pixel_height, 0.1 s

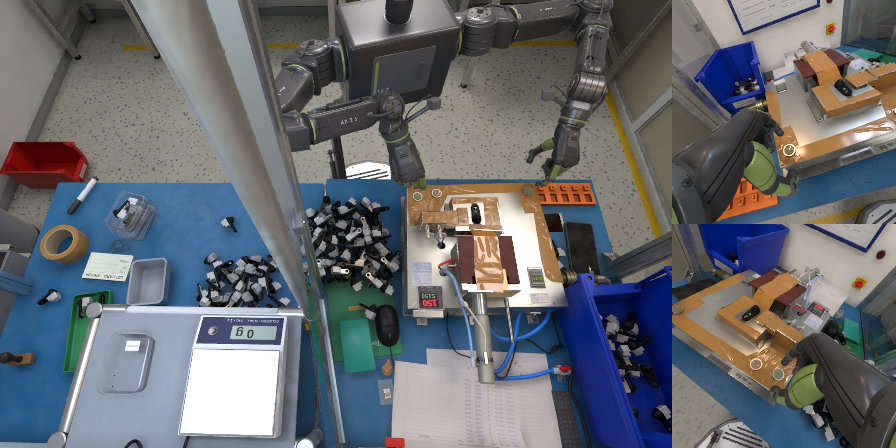R 191 856 520, 33 93 15, 20 9 -98, 21, tips 15 22 124, 16 74 125, 6 43 74, -10 41 66, -21 39 59. L 499 871 539, -35 93 -10, -9 7 99, 38, tips 15 -11 117, 15 -84 121, 6 -43 74, -10 -40 66, -21 -39 59. Base. Camera 1014, -3 91 41, 100 3 0

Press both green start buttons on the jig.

R417178156510492489488t500509500i500488500m500501500r500500500l500500500 L531171139495502483503t499502500i500500497m500500501r500500500l500500500 B500500500
